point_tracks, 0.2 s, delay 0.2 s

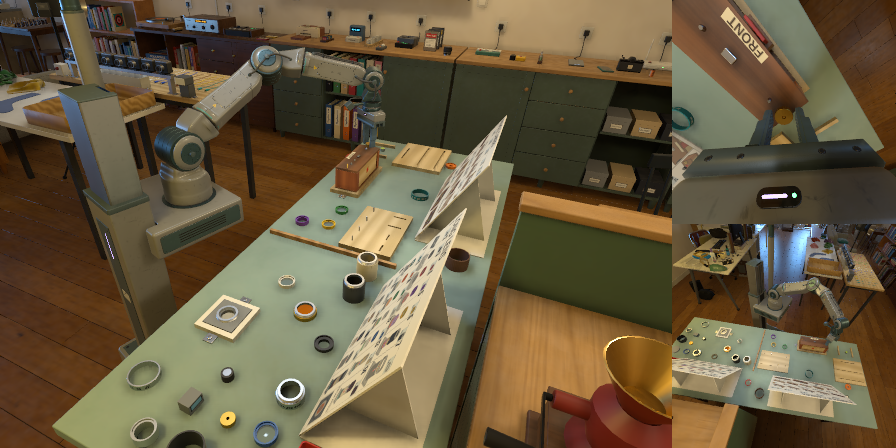R 121 -298 1514, -2 84 55, -50 -48 72, 31. Base. Camera 680, 2 -84 -54
0: (370.2, 108.5, 1.449)
1: (372.1, 143.5, 1.496)
2: (364.2, 138.7, 1.533)
base: (0.000, 0.000, 0.000)

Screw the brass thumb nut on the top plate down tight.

0: (370.4, 107.7, 1.448)
1: (375.1, 141.2, 1.508)
2: (361.3, 139.6, 1.518)
